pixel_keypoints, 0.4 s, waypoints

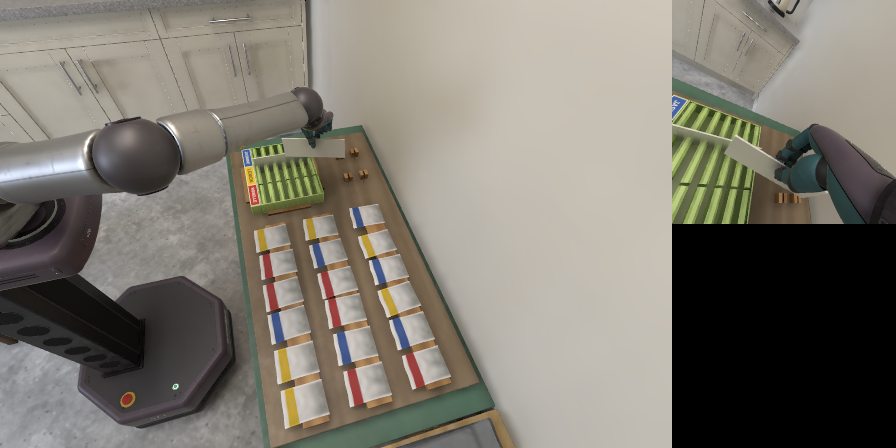R -63 -226 931, 2 54 84, 10 -84 53, 0, tips 14 42 125, 24 54 126, 6 54 125, -10 42 56, -22 42 51. Base. Camera 808, 3 -57 -82

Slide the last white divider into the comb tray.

R441349497449405498448394502t502523491i497488495m500489494r500500500l500500500 B500500500
